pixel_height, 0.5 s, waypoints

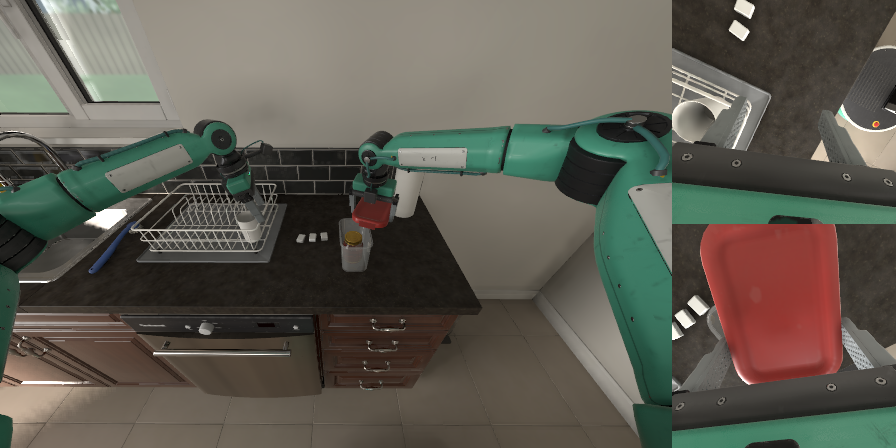R 111 397 561, 6 99 16, 92 1 -38, 109. L -214 356 521, 25 97 7, 27 0 -96, 76. Camera 593, 0 62 79, 100 0 0

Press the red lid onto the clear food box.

R356219199500454500487 L259208237500500500500
